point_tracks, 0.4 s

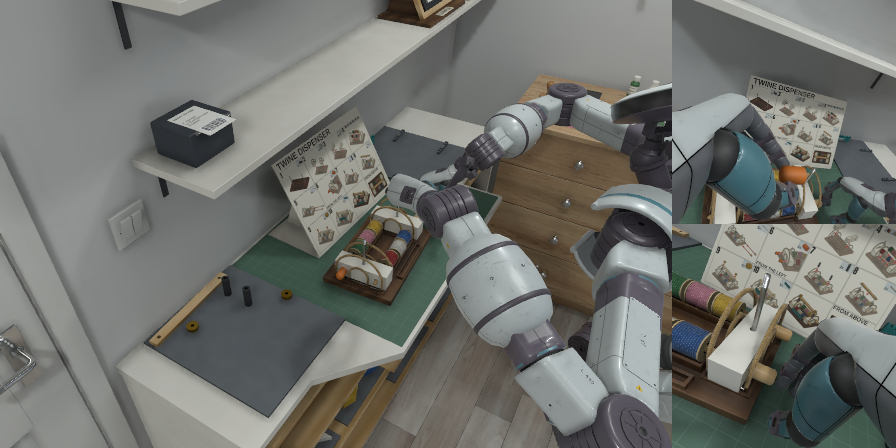R 279 -31 1598, -9 88 47, -89 -29 36, 28, tips 21 34 153, 30 82 154, 6 82 154. L 192 -69 1214, 37 4 93, 88 29 -37, 6, tips 22 -40 153, 23 -77 155, 9 -55 81. Base. Camera 1034, -1 -78 -63
0: (434.6, 176.1, 1.541)
1: (435.0, 214.9, 1.589)
2: (420.0, 210.5, 1.606)
3: (0.021, 0.034, 0.153)
4: (0.030, 0.082, 0.154)
5: (0.006, 0.082, 0.154)
10: (405.8, 187.9, 1.103)
11: (424.2, 194.6, 1.210)
12: (413.5, 191.5, 1.219)
13: (0.022, -0.040, 0.153)
14: (0.023, -0.077, 0.155)
15: (0.009, -0.055, 0.081)
base: (0.000, 0.000, 0.000)

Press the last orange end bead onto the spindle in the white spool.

0: (434.5, 176.2, 1.541)
1: (434.9, 215.0, 1.589)
2: (419.9, 210.6, 1.606)
3: (0.022, 0.034, 0.153)
10: (383.9, 226.3, 1.130)
11: (402.5, 229.3, 1.238)
12: (394.6, 226.8, 1.245)
13: (0.022, -0.048, 0.151)
14: (0.024, -0.069, 0.153)
15: (0.009, -0.055, 0.079)
